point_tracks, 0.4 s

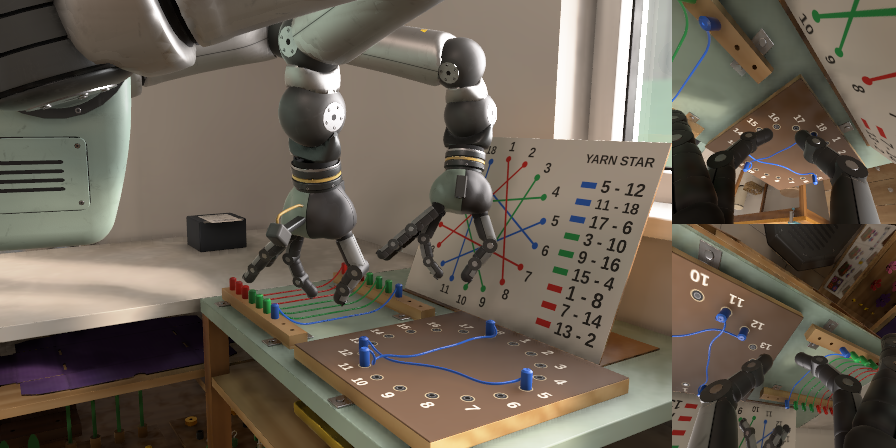R -14 85 793, 6 91 42, -89 -15 44, 25, tips 0 -22 145, 23 102 130, 0 20 146, -23 103 129. L 172 67 900, -13 99 -7, 97 11 -23, 24, tips 0 22 145, 23 -103 129, 0 -20 147, -23 -103 129. Base. Camera 313, 0 -99 -17
0: (317.9, 203.2, 0.743)
1: (339.5, 291.7, 0.783)
2: (309.2, 285.1, 0.803)
3: (0.000, -0.022, 0.145)
4: (0.023, 0.102, 0.130)
5: (0.000, 0.020, 0.146)
6: (-0.023, 0.103, 0.129)
10: (460.8, 188.0, 0.909)
11: (467.1, 270.2, 0.895)
12: (436.5, 266.5, 0.905)
13: (0.000, 0.022, 0.145)
14: (0.023, -0.103, 0.129)
15: (0.000, -0.020, 0.147)
16: (-0.023, -0.103, 0.129)
base: (0.000, 0.000, 0.000)

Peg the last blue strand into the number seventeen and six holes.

0: (282.4, 196.4, 0.818)
1: (301.7, 276.7, 0.862)
2: (272.3, 272.0, 0.876)
4: (0.023, 0.102, 0.129)
5: (0.000, 0.021, 0.147)
6: (-0.023, 0.102, 0.129)
10: (421.6, 183.2, 0.989)
11: (427.1, 258.6, 0.976)
12: (399.5, 255.4, 0.984)
13: (0.000, 0.021, 0.145)
14: (0.023, -0.102, 0.130)
15: (0.000, -0.021, 0.147)
